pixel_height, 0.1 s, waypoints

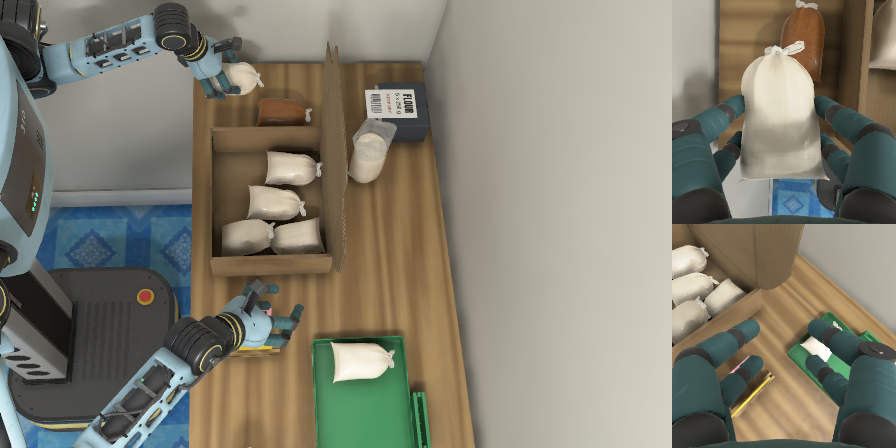R 11 1201 371, 57 67 48, 74 -15 -66, 39, tips 18 -28 131, 19 28 131, -19 28 131, -19 -28 131. L -117 1310 912, 41 90 13, 10 10 -99, 52, tips 18 30 131, 19 -38 131, -19 -40 131, -19 34 132. Base. Camera 1465, 8 91 40, 100 -9 0

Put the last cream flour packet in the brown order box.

R280307263500501500501t500500500i500500500m500500500 L234100157500499499483t501491498i500511499m500512499r500487498 B500500500
